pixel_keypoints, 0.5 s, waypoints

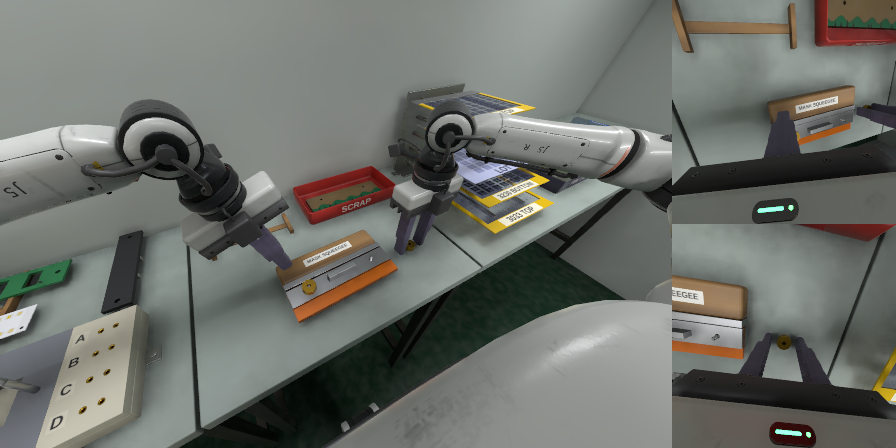R 168 44 511, 0 72 69, 87 -34 36, 46. L -98 68 416, 27 58 77, 82 -56 13, 0. Base. Camera 402, 0 -72 -69

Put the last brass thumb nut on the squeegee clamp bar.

R586465500565532509578522491 L409497500
